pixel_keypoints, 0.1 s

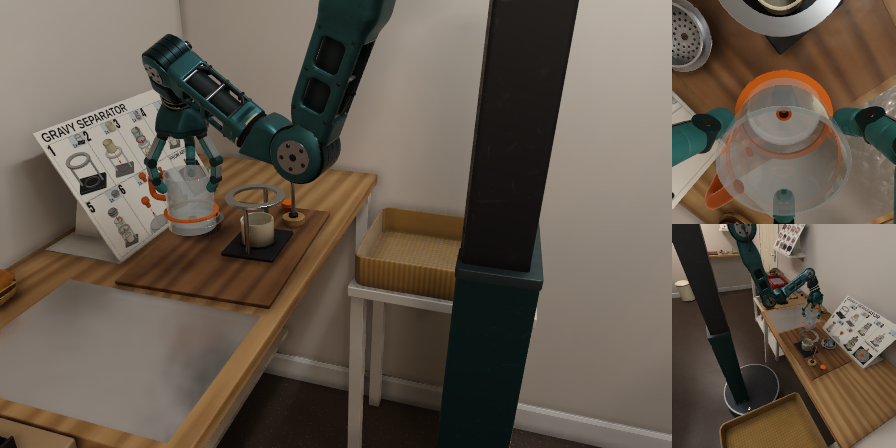R -278 -83 1059, -1 90 44, 12 44 -89, 83, tips 0 -50 152, 43 25 153, -44 25 152. Base. Camera 589, 1 -90 -44

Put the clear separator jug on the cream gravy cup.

R361303502369387496365410508t500517497i479487495m522487495 B500500500
